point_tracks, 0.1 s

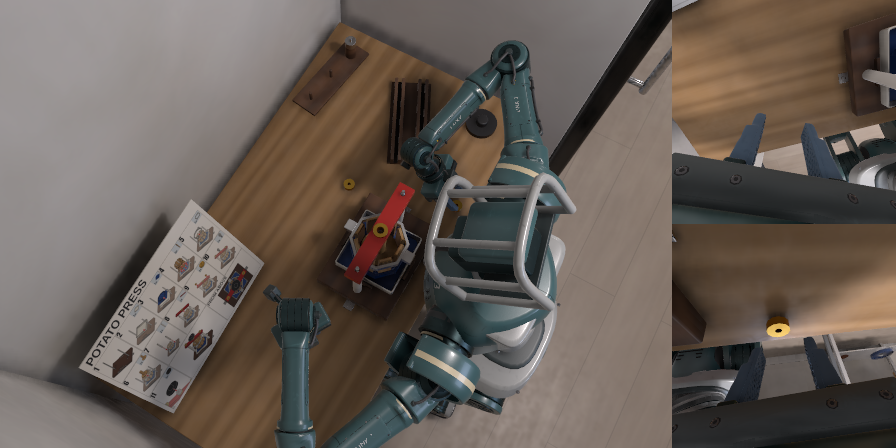R 304 -68 1665, 56 46 69, 35 -88 32, 46. L -66 238 1399, 4 34 94, 87 -47 14, 43. Base. Camera 1607, -3 -34 -94
0: (433.5, 171.9, 1.582)
1: (451.2, 207.7, 1.654)
2: (458.7, 185.1, 1.675)
10: (299.3, 323.4, 1.286)
11: (317.0, 327.4, 1.403)
12: (291.2, 342.0, 1.394)
base: (0.000, 0.000, 0.000)

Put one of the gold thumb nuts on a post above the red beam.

0: (433.5, 172.7, 1.586)
1: (451.1, 208.6, 1.658)
2: (458.7, 186.1, 1.678)
10: (299.3, 323.3, 1.286)
11: (317.0, 327.2, 1.403)
12: (291.2, 341.8, 1.394)
